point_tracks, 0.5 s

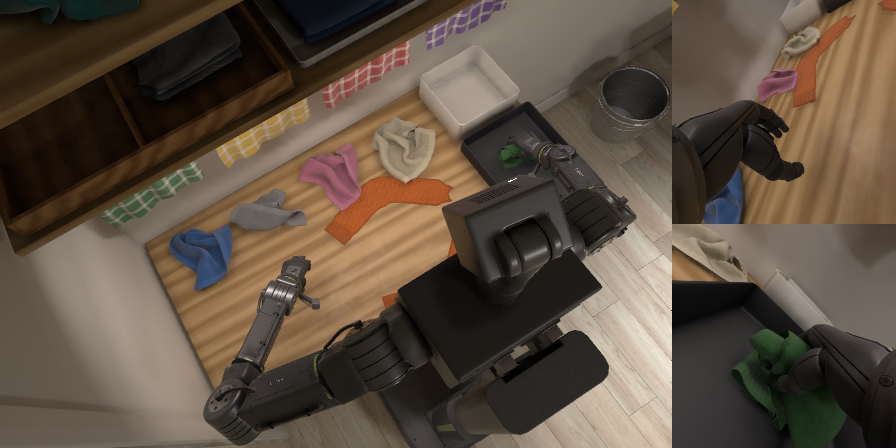R 533 -221 1606, -7 12 99, -55 -84 6, 15, tips 12 25 105, 17 52 105, 3 52 106, -11 50 103, -24 51 92. L -84 144 1410, 9 36 93, -16 93 -34, 47, tips 13 -9 104, 18 -68 106, 3 -69 106, -11 -69 102, -23 -70 92. Base. Camera 2288, -10 -36 -93
0: (529.3, 138.8, 1.487)
1: (515.3, 154.4, 1.605)
2: (508.7, 144.8, 1.607)
3: (0.012, 0.025, 0.105)
4: (0.017, 0.052, 0.105)
5: (0.003, 0.052, 0.106)
6: (-0.011, 0.050, 0.103)
7: (-0.024, 0.051, 0.092)
10: (296.1, 264.3, 1.299)
11: (301.0, 289.5, 1.399)
12: (305.5, 265.2, 1.422)
13: (0.013, -0.009, 0.104)
14: (0.018, -0.068, 0.106)
15: (0.003, -0.069, 0.106)
16: (-0.011, -0.069, 0.102)
17: (-0.023, -0.070, 0.092)
base: (0.000, 0.000, 0.000)

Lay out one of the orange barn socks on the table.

0: (528.4, 137.1, 1.486)
1: (517.6, 157.1, 1.601)
2: (508.0, 143.9, 1.607)
3: (0.012, 0.019, 0.105)
4: (0.017, 0.060, 0.105)
5: (0.003, 0.060, 0.106)
6: (-0.011, 0.060, 0.102)
7: (-0.023, 0.060, 0.092)
10: (296.1, 264.5, 1.299)
11: (301.1, 289.5, 1.399)
12: (305.6, 265.3, 1.421)
13: (0.012, -0.009, 0.104)
14: (0.018, -0.069, 0.106)
15: (0.004, -0.069, 0.106)
17: (-0.023, -0.069, 0.092)
